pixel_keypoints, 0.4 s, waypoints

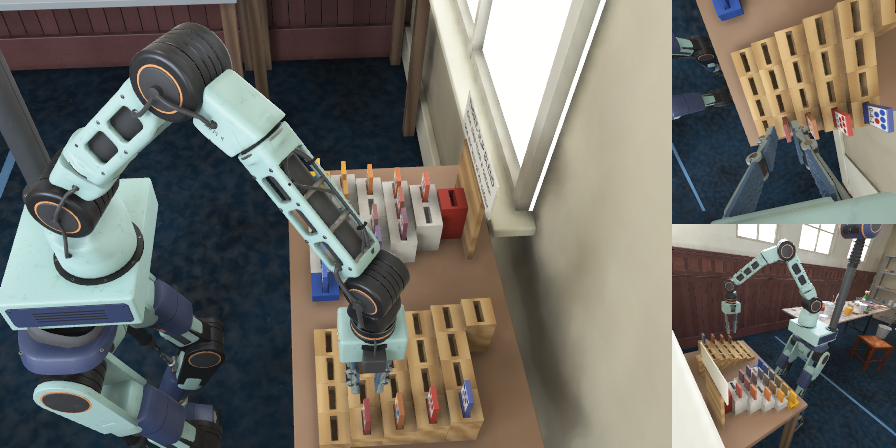R 50 251 1096, -1 62 78, 100 -4 4, 26. Base. Camera 1153, 0 -63 -78

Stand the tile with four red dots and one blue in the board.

R534709506517762504545760504 B500501500
